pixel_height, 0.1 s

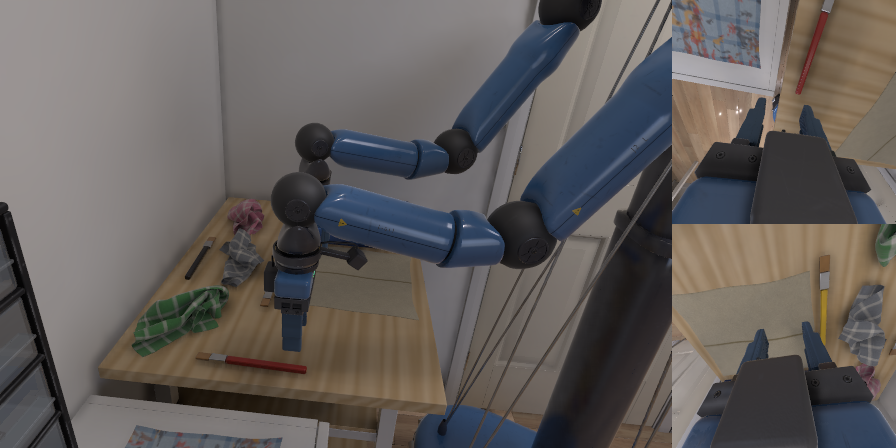R -25 462 835, 1 100 0, -100 1 7, 50. L -35 461 552, 0 100 0, 7 0 100, 50. Base. Camera 583, 3 44 90, 100 -6 0

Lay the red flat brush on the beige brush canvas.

R310243122 L294329122 B527485500
